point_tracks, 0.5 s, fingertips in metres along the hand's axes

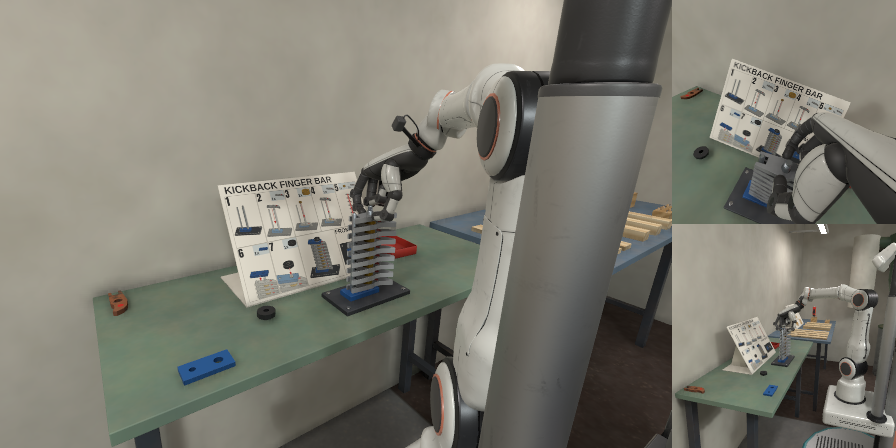R 78 -10 870, -26 96 11, -53 -23 82, 16, tips 26 40 155, 27 92 157, 9 64 89, -14 61 80, -31 59 72. Base. Camera 451, 2 -95 -30
0: (381.8, 169.2, 0.857)
1: (372.8, 220.6, 0.855)
2: (363.5, 217.1, 0.885)
3 thumb: (0.026, 0.040, 0.155)
4 index: (0.027, 0.092, 0.157)
5 middle: (0.009, 0.064, 0.089)
6 ring: (-0.014, 0.061, 0.080)
7 little: (-0.031, 0.059, 0.072)
base: (0.000, 0.000, 0.000)

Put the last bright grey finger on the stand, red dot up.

0: (381.0, 147.6, 0.840)
1: (373.4, 200.5, 0.833)
2: (360.8, 196.7, 0.873)
3 thumb: (0.023, 0.032, 0.154)
4 index: (0.024, 0.101, 0.156)
5 middle: (0.009, 0.063, 0.099)
6 ring: (-0.014, 0.059, 0.087)
7 little: (-0.030, 0.057, 0.080)
